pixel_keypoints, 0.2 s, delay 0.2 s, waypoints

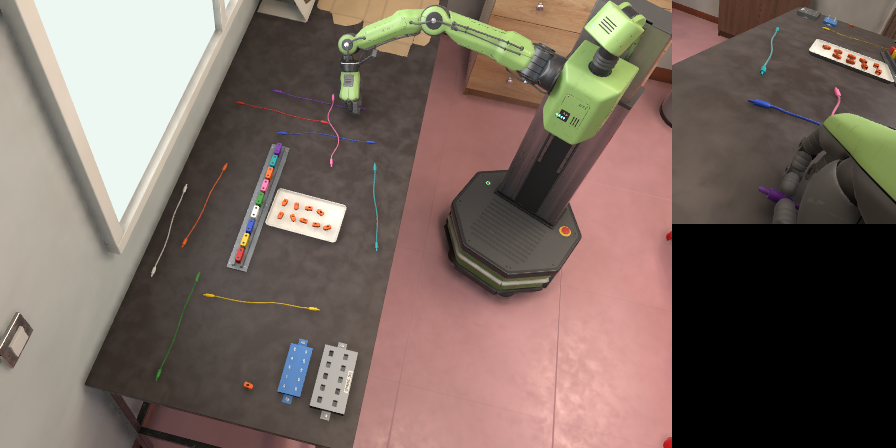R 76 -388 2226, 21 58 79, -24 81 -54, 0, tips 18 38 105, 20 57 106, 6 43 65, -10 41 58. Base. Camera 1669, 7 -53 -84

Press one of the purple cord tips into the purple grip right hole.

R515267474521308474521314473t500504498i499496498m500501498r500502498 B500500500
